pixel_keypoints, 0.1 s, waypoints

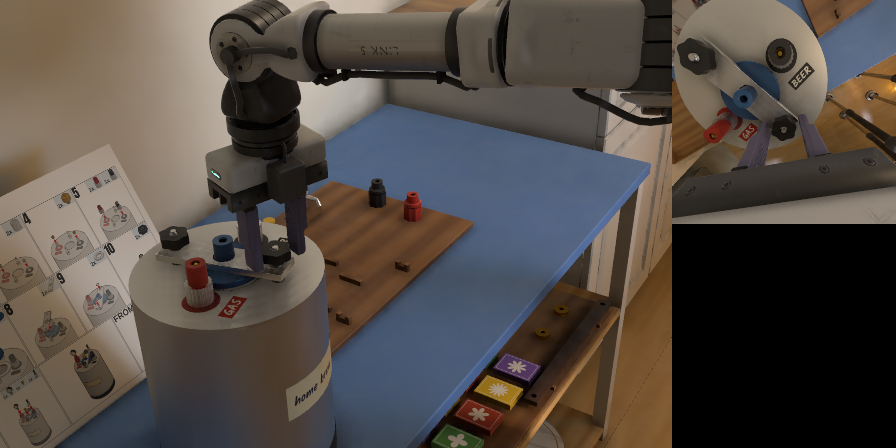R -63 26 907, 5 86 51, 81 -33 48, 41. Base. Camera 776, -5 -86 -51

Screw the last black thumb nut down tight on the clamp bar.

R429380499431541511447531489 B500500500
